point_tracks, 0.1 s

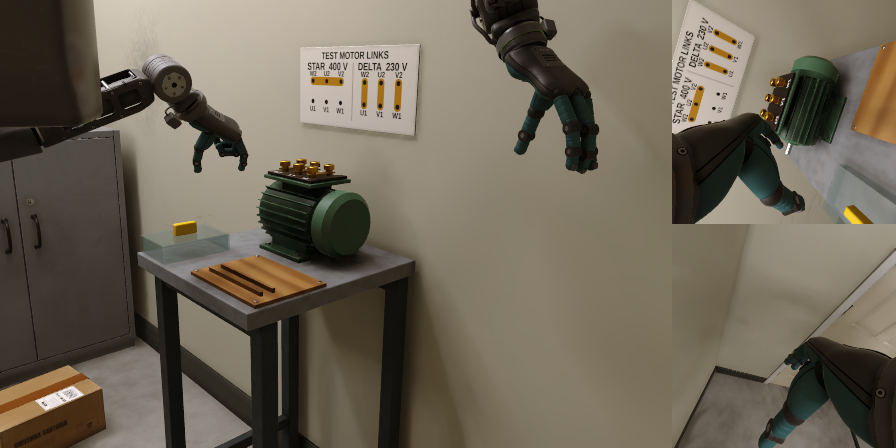R 286 -93 734, -1 95 30, 41 27 -87, 96, tips 15 -12 123, 21 106 124, 4 106 125, -13 107 122. L -242 -121 1161, -20 72 67, -93 7 -35, 51, tips 15 -2 124, 15 -92 125, 6 -44 74, -10 -40 66. Base. Camera 370, 2 -97 -26
0: (563.0, 57.3, 0.698)
1: (520.7, 145.5, 0.784)
2: (586.5, 159.9, 0.683)
3: (0.015, -0.012, 0.123)
4: (0.021, 0.106, 0.124)
5: (0.004, 0.106, 0.125)
6: (-0.013, 0.107, 0.122)
10: (222.8, 116.7, 1.080)
11: (202.0, 165.8, 1.148)
12: (236.2, 164.6, 1.173)
13: (0.015, -0.002, 0.124)
14: (0.015, -0.092, 0.125)
15: (0.006, -0.044, 0.074)
16: (-0.010, -0.040, 0.066)
base: (0.000, 0.000, 0.000)

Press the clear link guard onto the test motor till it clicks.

0: (562.6, 57.1, 0.698)
1: (520.6, 145.3, 0.784)
2: (586.3, 159.6, 0.683)
10: (216.5, 131.0, 1.074)
11: (191.1, 176.4, 1.141)
12: (224.9, 174.2, 1.174)
13: (0.015, -0.001, 0.124)
